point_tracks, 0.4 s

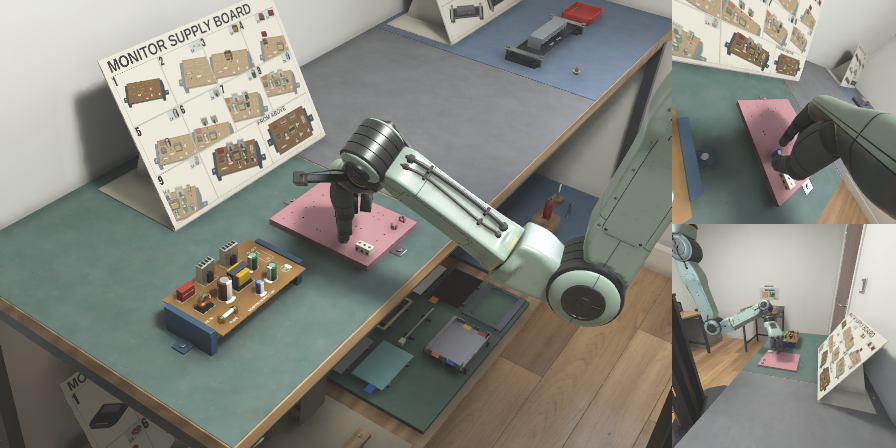R 12 3 1404, -5 78 62, -5 -62 78, 8, tips 20 37 149, 21 76 150, 8 53 89, -13 48 80. Camera 876, 6 -80 -59
0: (346.8, 164.5, 1.330)
1: (342.7, 230.2, 1.393)
2: (341.7, 219.6, 1.415)
3: (0.020, 0.037, 0.149)
4: (0.021, 0.076, 0.150)
5: (0.008, 0.053, 0.089)
6: (-0.013, 0.048, 0.080)

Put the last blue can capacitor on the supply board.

0: (346.5, 168.9, 1.334)
1: (342.2, 232.7, 1.400)
2: (341.5, 224.7, 1.417)
3: (0.020, 0.041, 0.149)
4: (0.022, 0.070, 0.150)
5: (0.007, 0.053, 0.089)
6: (-0.013, 0.048, 0.079)
